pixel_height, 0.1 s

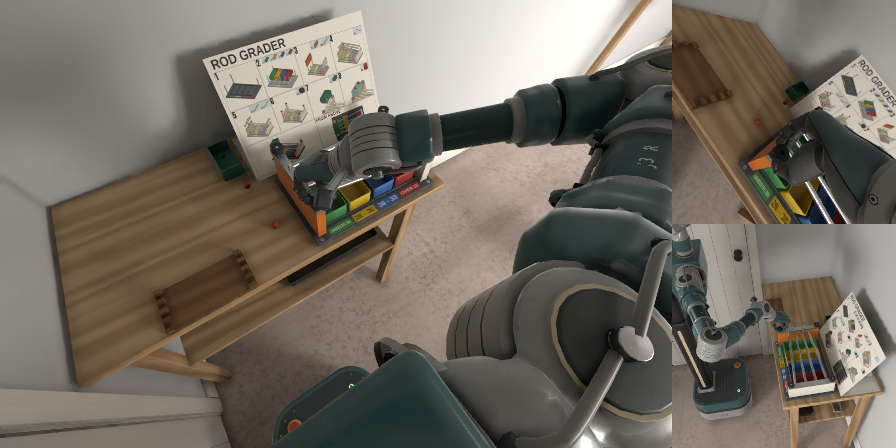R -41 494 356, 0 100 0, -83 0 56, 21, tips 16 29 124, 24 64 125, 6 65 125, -10 40 60, -21 39 55. Base. Head -32 59. Camera 631, 0 85 52, 100 0 0

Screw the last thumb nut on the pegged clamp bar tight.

R315200136501543500485t501519494i499492498m500491497r500500498l500500499 B500500500
